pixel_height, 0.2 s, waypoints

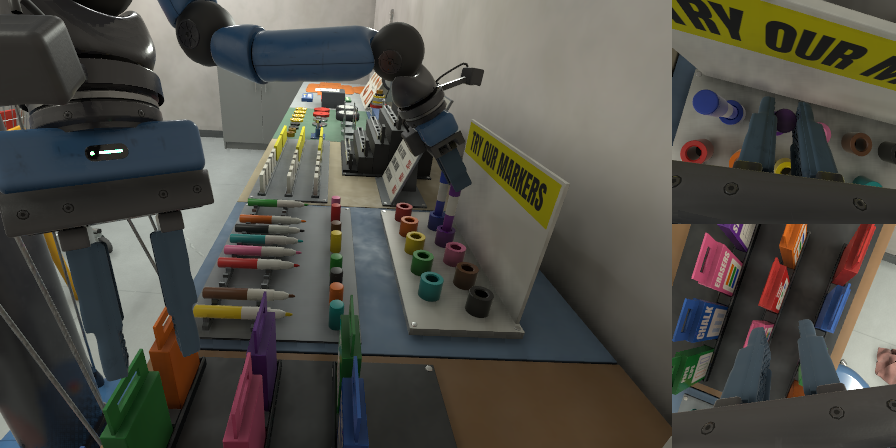R -101 170 165, 22 90 -38, -87 0 -50, 27. L 212 212 584, 56 82 5, 9 0 -100, 18. Base. Camera 346, 2 47 88, 100 -5 0

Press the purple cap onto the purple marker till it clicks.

R151340175 L453188115500500503482 B500500500
